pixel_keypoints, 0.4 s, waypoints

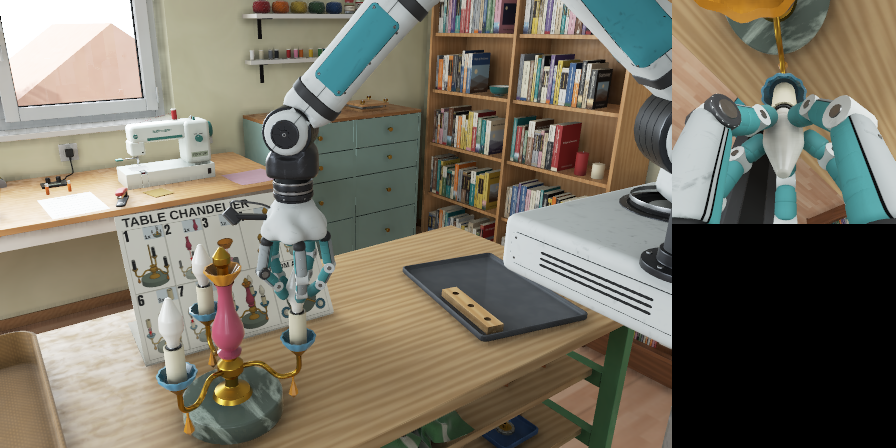R -62 101 877, 1 94 34, 87 -18 47, 28, tips 0 -22 146, 20 -9 146, 15 16 146, -11 19 146, -22 -5 147. Base. Camera 628, -1 -94 -34

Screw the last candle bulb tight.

R458487500445600499474588501t500497500i502500500m501502500r498501500l499499500 B500500500
